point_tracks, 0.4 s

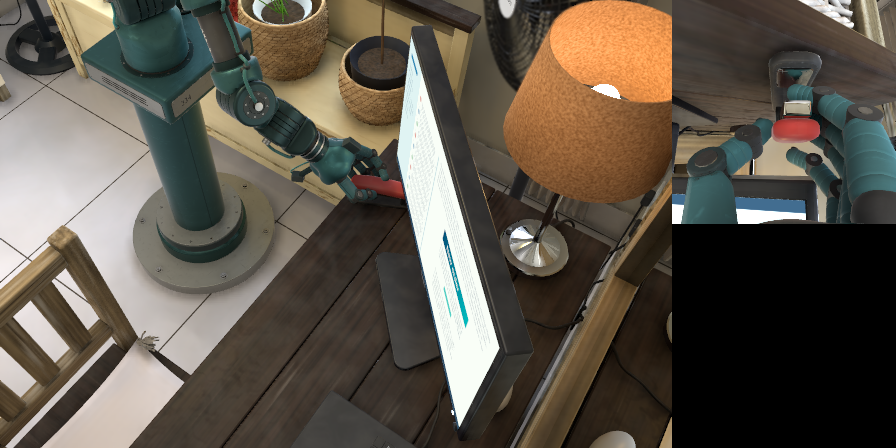R 71 -77 1321, 71 45 54, 8 -82 56, 27, tips 0 -19 143, 35 11 144, 12 23 146, -12 29 148, -35 9 143. Camera 1093, 0 -57 -82
0: (327.6, 156.0, 1.256)
1: (368.9, 194.4, 1.308)
2: (370.1, 176.5, 1.334)
3: (0.000, -0.019, 0.143)
4: (0.035, 0.011, 0.144)
5: (0.012, 0.023, 0.146)
6: (-0.012, 0.029, 0.148)
7: (-0.035, 0.009, 0.143)

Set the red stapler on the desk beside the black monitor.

0: (328.1, 156.1, 1.256)
1: (368.8, 195.5, 1.308)
2: (370.1, 176.2, 1.337)
3: (0.000, -0.022, 0.143)
4: (0.035, 0.014, 0.144)
5: (0.012, 0.025, 0.147)
6: (-0.012, 0.032, 0.148)
7: (-0.035, 0.013, 0.143)
